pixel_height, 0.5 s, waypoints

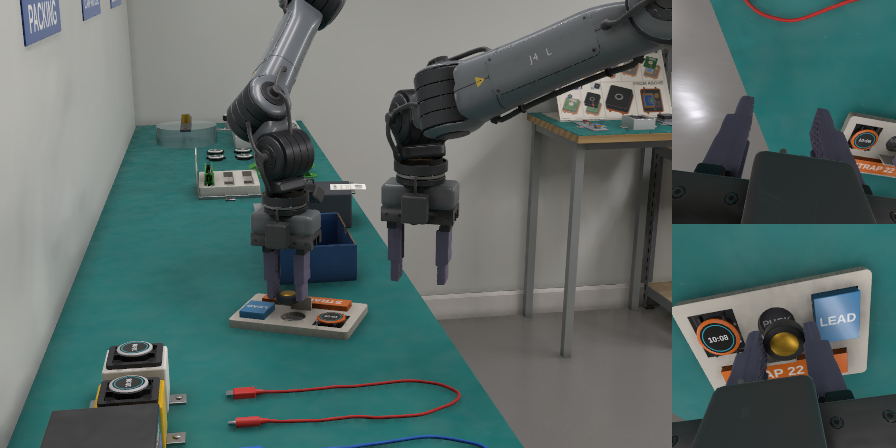R -77 466 1287, 0 100 0, -96 0 29, 34. L 108 390 1143, 0 100 0, -96 0 28, 51. Base. Camera 521, 0 27 96, 100 1 0

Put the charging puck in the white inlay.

R290301036500500500498 L418271132
